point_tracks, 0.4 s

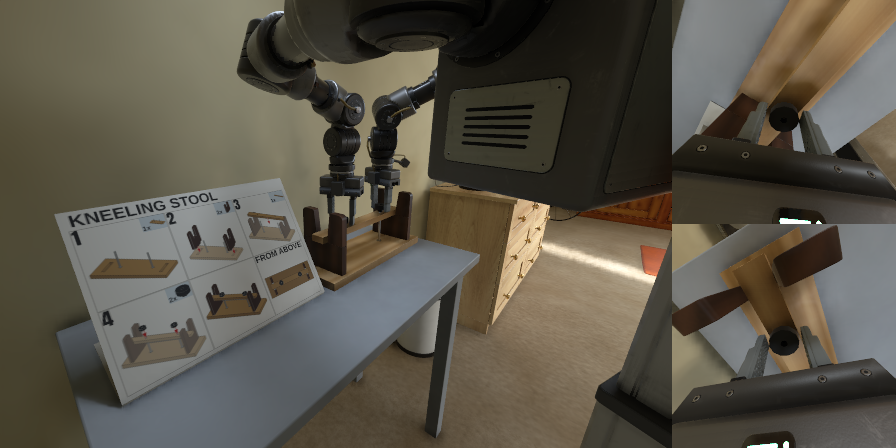R 143 -57 963, 1 95 32, 60 25 -76, 46. L 16 -12 829, 1 95 32, 95 9 -30, 46. Base. Camera 393, 0 -95 -32
0: (381.1, 167.5, 0.924)
1: (372.4, 203.1, 0.988)
2: (387.1, 207.3, 0.938)
10: (340.8, 175.4, 0.791)
11: (352.4, 219.8, 0.819)
12: (329.4, 217.7, 0.839)
base: (0.000, 0.000, 0.000)

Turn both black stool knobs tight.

0: (381.0, 167.4, 0.925)
1: (375.4, 204.8, 0.966)
2: (383.6, 205.2, 0.960)
10: (340.9, 175.4, 0.791)
11: (345.1, 218.2, 0.834)
12: (336.3, 219.3, 0.825)
